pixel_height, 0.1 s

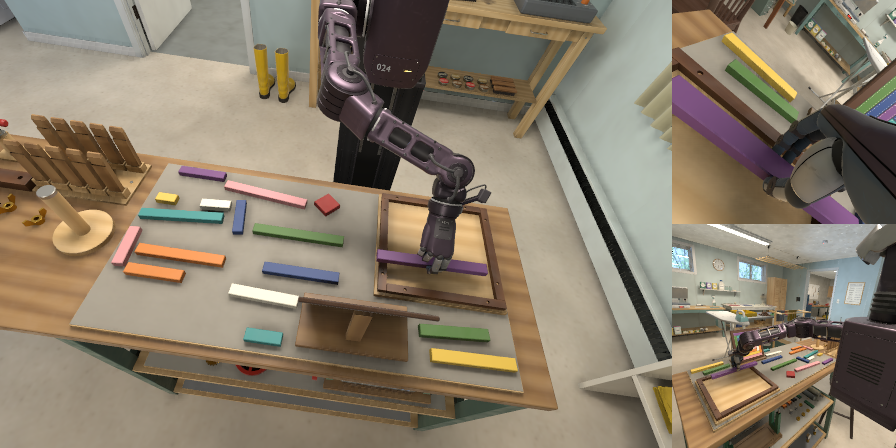R 262 593 345, 0 100 1, -13 1 -99, 18, tips 13 24 104, 21 55 106, 6 55 105, -8 36 47, -18 35 43. Base. Camera 665, 7 81 59, 100 -9 0

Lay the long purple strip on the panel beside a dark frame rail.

R443268065499500500485t502518494i499490497m500491497r500499500l500500500 B500500500
